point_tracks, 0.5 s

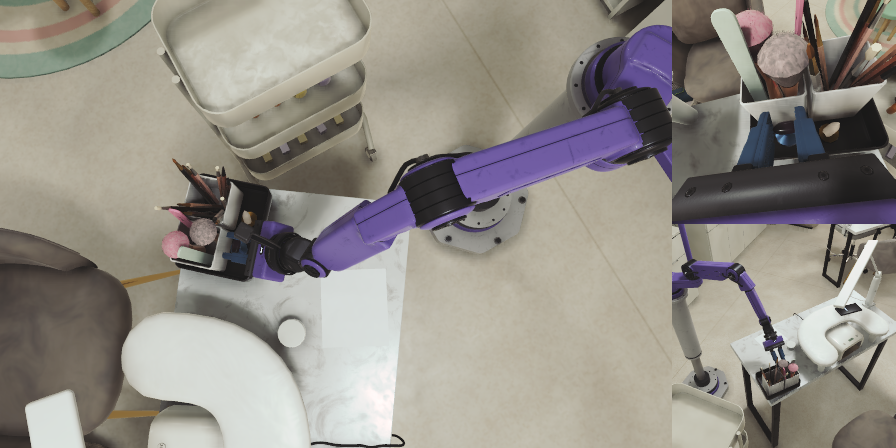R -184 41 905, -74 -5 67, 18 -97 13, 27. Camera 999, -2 -14 -99
0: (277.4, 251.2, 0.824)
1: (230.9, 258.3, 0.902)
2: (236.2, 232.9, 0.908)

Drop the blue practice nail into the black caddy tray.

0: (278.1, 253.3, 0.874)
1: (235.2, 253.1, 0.953)
2: (237.4, 242.7, 0.955)
